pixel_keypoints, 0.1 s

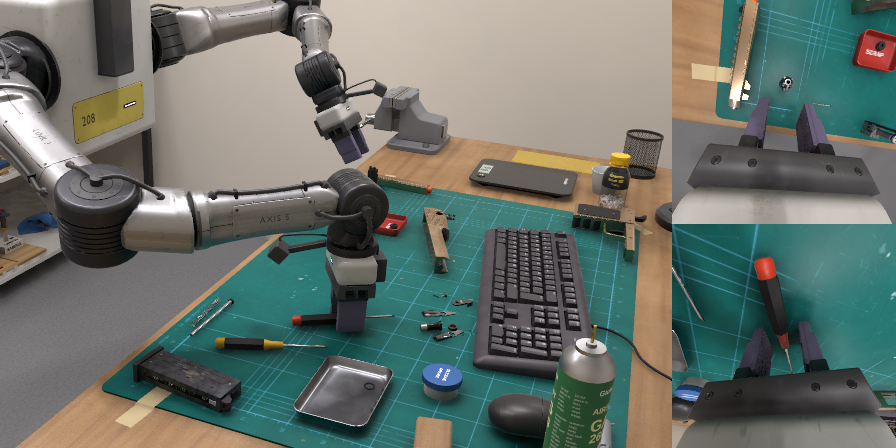R 16 129 1098, -5 92 38, -18 -38 90, 36. L 39 -145 1569, 43 88 18, -34 34 -87, 36. Base. Camera 554, 5 -92 -38

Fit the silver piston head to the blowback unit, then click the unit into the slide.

R516495492514626493507598493
